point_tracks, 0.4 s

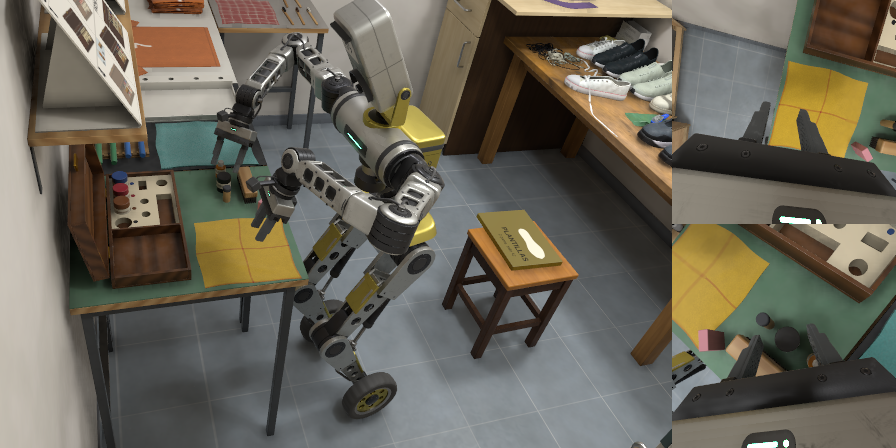R -325 -174 1786, -34 93 11, -91 -36 21, 62. L -185 13 1454, -49 73 48, -30 -65 70, 38. Base. Camera 1965, 14 -75 -65
0: (237.5, 124.9, 1.772)
1: (236.5, 168.5, 1.777)
2: (212.2, 159.1, 1.794)
10: (280.0, 190.7, 1.397)
11: (255.3, 220.6, 1.475)
12: (260.4, 236.8, 1.434)
base: (0.000, 0.000, 0.000)

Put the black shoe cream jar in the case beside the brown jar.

0: (237.1, 133.8, 1.792)
1: (236.0, 176.9, 1.797)
2: (212.0, 167.5, 1.815)
